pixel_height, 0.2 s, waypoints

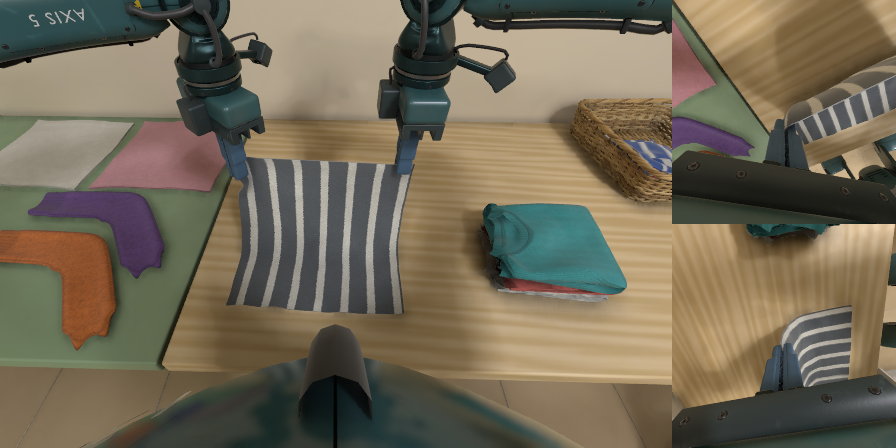R 96 278 366, -1 100 0, 0 0 -100, 2. L -143 288 367, -1 100 -2, 72 -1 -70, 2. Base. Head 0 48. Camera 431, 0 74 67, 100 0 0

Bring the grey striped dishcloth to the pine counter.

R402164144500500499499 L237168136500499501499 B500500500
